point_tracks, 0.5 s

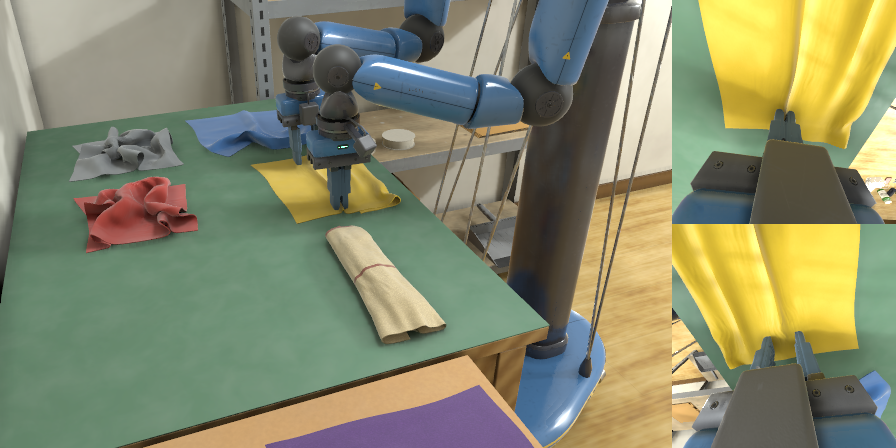R -55 -134 1206, 5 86 51, -95 20 -25, 32. L 5 -41 1058, 1 87 50, 96 -16 24, 3. Base. Camera 1312, -2 -86 -50
0: (302.1, 94.2, 1.145)
1: (319.5, 151.6, 1.213)
2: (293.9, 156.3, 1.200)
10: (337.2, 132.7, 0.998)
11: (344.5, 198.0, 1.061)
12: (331.5, 200.0, 1.056)
base: (0.000, 0.000, 0.000)

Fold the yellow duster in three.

0: (302.1, 99.1, 1.150)
1: (319.4, 156.0, 1.217)
2: (294.0, 160.7, 1.204)
10: (337.1, 134.7, 1.000)
11: (345.4, 199.5, 1.063)
12: (330.7, 201.8, 1.057)
